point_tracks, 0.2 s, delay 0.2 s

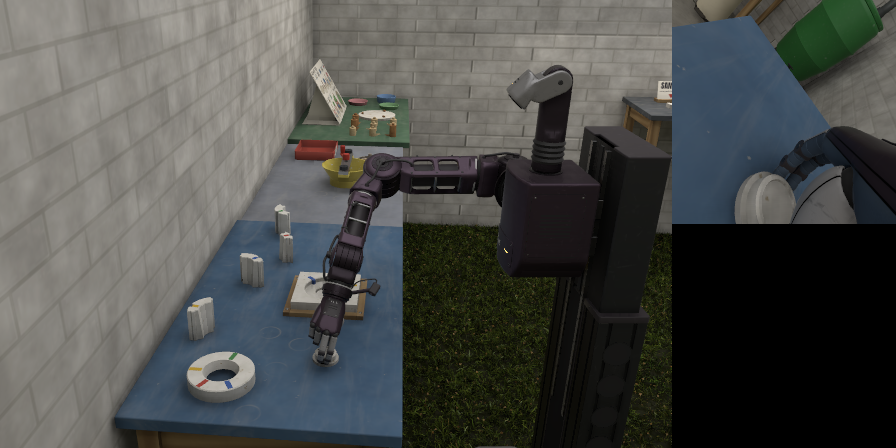R -21 273 1384, -22 89 41, -17 38 -91, 40, tips 13 12 104, 20 64 105, 5 65 105, -8 33 49, -18 33 44. Base. Camera 807, 0 -92 -39
0: (337.7, 304.1, 1.335)
1: (327.7, 343.4, 1.411)
2: (322.6, 359.1, 1.357)
3: (0.013, 0.012, 0.104)
4: (0.020, 0.064, 0.105)
5: (0.005, 0.065, 0.105)
6: (-0.008, 0.033, 0.049)
7: (-0.018, 0.033, 0.044)
base: (0.000, 0.000, 0.000)

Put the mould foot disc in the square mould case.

0: (337.5, 295.9, 1.327)
1: (326.8, 337.7, 1.397)
2: (322.9, 349.4, 1.355)
3: (0.015, 0.031, 0.101)
4: (0.019, 0.054, 0.104)
5: (0.005, 0.054, 0.103)
6: (-0.008, 0.034, 0.048)
7: (-0.018, 0.034, 0.043)
